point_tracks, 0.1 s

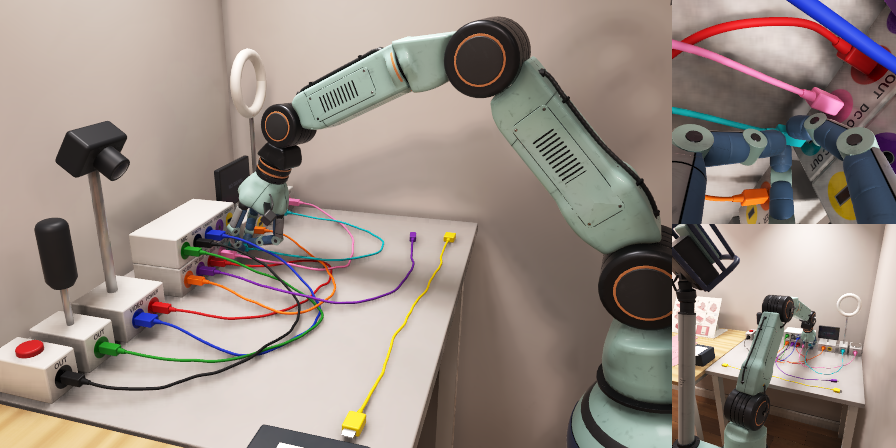R -168 38 1107, -36 82 44, -88 -46 14, 5, tips 0 -7 133, 12 4 146, -12 4 146. Base. Camera 446, -2 -94 -35
0: (265.1, 189.2, 1.054)
1: (251.5, 246.4, 1.106)
2: (240.0, 240.2, 1.109)
3: (0.000, -0.007, 0.133)
4: (0.012, 0.004, 0.146)
5: (-0.012, 0.004, 0.146)
base: (0.000, 0.000, 0.000)

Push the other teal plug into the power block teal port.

0: (262.5, 188.4, 1.055)
1: (247.6, 244.9, 1.107)
2: (238.6, 240.0, 1.110)
3: (0.000, -0.005, 0.133)
4: (-0.007, -0.004, 0.134)
5: (0.008, -0.004, 0.134)
